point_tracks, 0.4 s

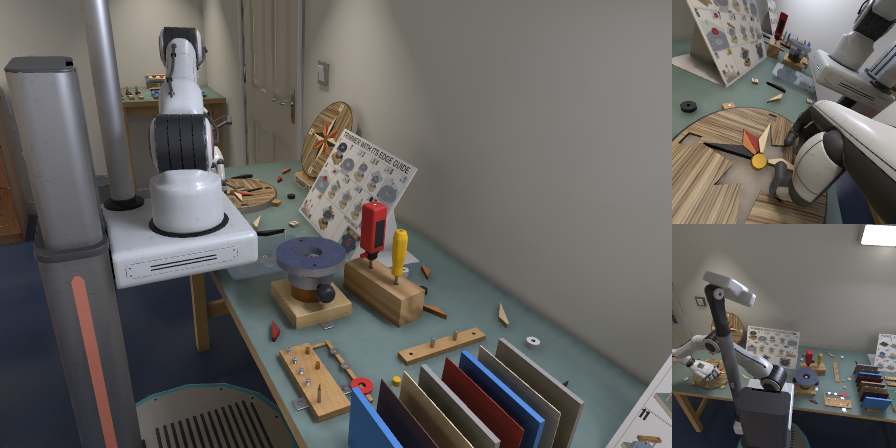R -374 -106 1607, 18 90 40, 31 34 -89, 18, tips 24 39 155, 24 95 157, 9 61 104, -14 57 92, -30 55 83. Base. Camera 1434, 4 -91 -41
0: (212.1, 156.7, 1.559)
1: (221.7, 189.5, 1.624)
2: (222.9, 192.7, 1.590)
3: (0.024, 0.039, 0.155)
4: (0.024, 0.095, 0.157)
5: (0.009, 0.061, 0.104)
6: (-0.014, 0.057, 0.092)
7: (-0.030, 0.055, 0.083)
base: (0.000, 0.000, 0.000)

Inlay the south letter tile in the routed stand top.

0: (220.6, 152.6, 1.498)
1: (230.1, 187.2, 1.561)
2: (230.3, 190.5, 1.527)
4: (0.024, 0.095, 0.156)
5: (0.008, 0.062, 0.105)
6: (-0.014, 0.057, 0.094)
7: (-0.030, 0.055, 0.085)
